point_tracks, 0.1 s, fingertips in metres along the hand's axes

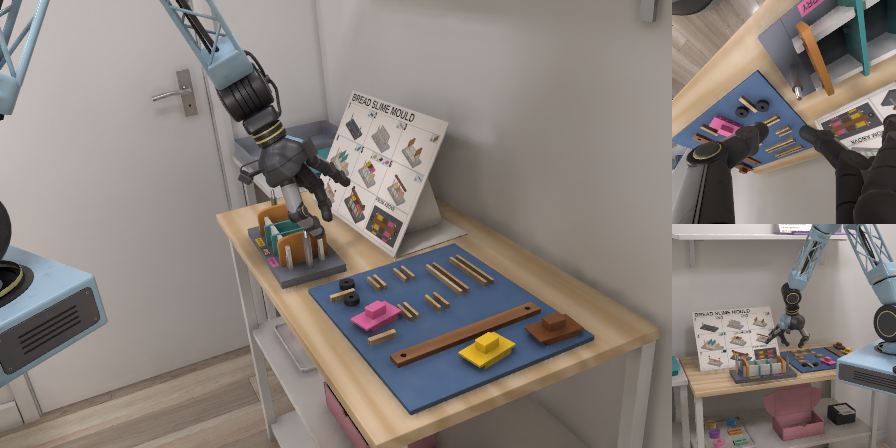R -30 -9 1210, 48 81 33, 24 -48 85, 41, tips 0 -33 176, 30 124 157, 0 31 178, -30 124 157. Camera 633, -11 -90 -42
0: (288.0, 165.7, 1.171)
1: (315.2, 225.7, 1.184)
2: (323.3, 210.9, 1.236)
3 thumb: (0.000, -0.033, 0.176)
4 index: (0.030, 0.124, 0.157)
5 middle: (0.000, 0.031, 0.178)
6 ring: (-0.030, 0.124, 0.157)

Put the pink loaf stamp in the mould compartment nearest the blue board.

0: (299.7, 176.2, 1.144)
1: (324.1, 239.2, 1.149)
2: (337.3, 224.2, 1.198)
4 index: (0.030, 0.124, 0.158)
6 ring: (-0.030, 0.124, 0.158)
